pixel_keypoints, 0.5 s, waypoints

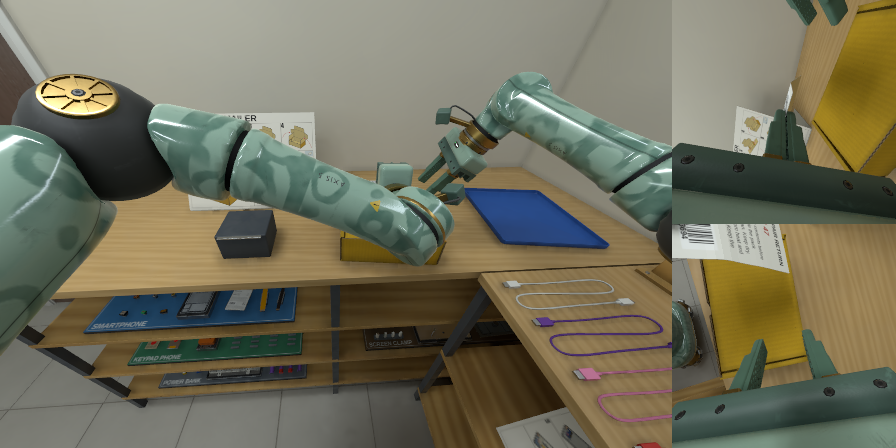R 216 -93 534, -45 55 70, 3 -78 63, 44. L 92 -79 454, 3 -39 92, 0 92 40, 0. Base. Head 0 37. Camera 414, 0 -80 -60

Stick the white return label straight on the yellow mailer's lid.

R633380500592454500586427500 L557468501544450503545431498 B508498484
